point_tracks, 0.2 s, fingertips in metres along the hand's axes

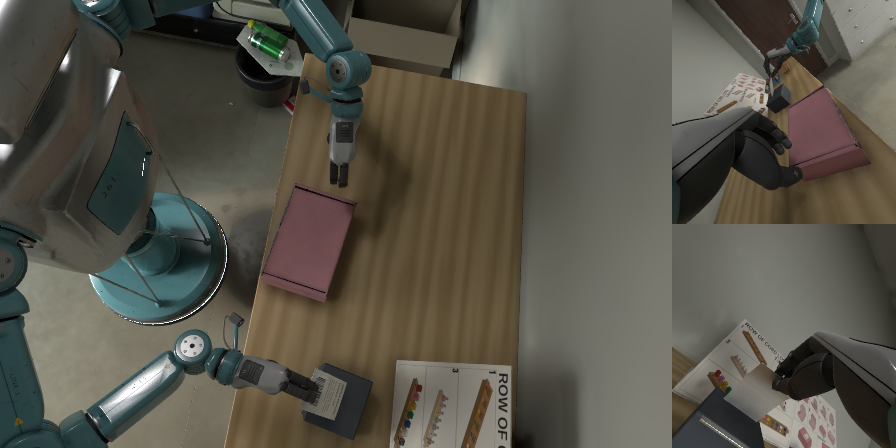R -50 307 903, 72 47 50, 59 -5 -81, 0, tips 15 43 124, 22 53 126, 4 54 125. L 0 -116 1054, -7 43 90, -5 -90 43, 31, tips 15 -24 124, 21 -69 125, 4 -70 126. Base. Camera 1919, 8 -30 -95
0: (256.0, 367.6, 0.842)
1: (305.1, 387.0, 0.911)
2: (311.0, 389.4, 0.895)
3 thumb: (0.015, 0.043, 0.124)
4 index: (0.022, 0.053, 0.126)
5 middle: (0.004, 0.054, 0.125)
10: (339.6, 136.8, 0.946)
11: (334.5, 159.7, 1.065)
12: (335.6, 179.7, 1.043)
13 thumb: (0.015, -0.024, 0.124)
14 index: (0.021, -0.069, 0.125)
15 middle: (0.004, -0.070, 0.126)
base: (0.000, 0.000, 0.000)

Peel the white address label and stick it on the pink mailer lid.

0: (251.4, 352.5, 0.835)
1: (302.8, 373.9, 0.899)
2: (308.5, 376.0, 0.882)
3 thumb: (0.016, 0.057, 0.118)
4 index: (0.020, 0.042, 0.121)
5 middle: (0.004, 0.050, 0.123)
10: (339.5, 136.8, 0.946)
11: (334.5, 159.6, 1.065)
12: (335.6, 179.8, 1.043)
13 thumb: (0.015, -0.023, 0.124)
14 index: (0.021, -0.070, 0.126)
